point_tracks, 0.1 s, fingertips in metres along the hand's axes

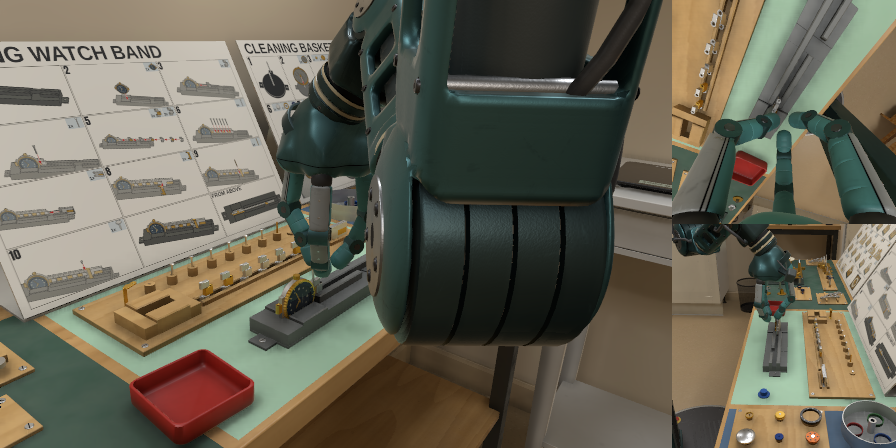R -12 33 552, -4 94 35, 80 23 -55, 13, tips 0 -14 152, 13 8 153, -13 8 153. Base. Camera 295, 3 -94 -35
0: (327.4, 139.6, 0.510)
1: (311.2, 250.9, 0.561)
2: (336.8, 259.6, 0.543)
3 thumb: (0.000, -0.014, 0.152)
4 index: (0.013, 0.008, 0.153)
5 middle: (-0.013, 0.008, 0.153)
base: (0.000, 0.000, 0.000)

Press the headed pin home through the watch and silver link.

0: (327.5, 143.2, 0.511)
1: (311.3, 254.1, 0.562)
2: (337.3, 262.9, 0.543)
5 middle: (-0.014, 0.008, 0.153)
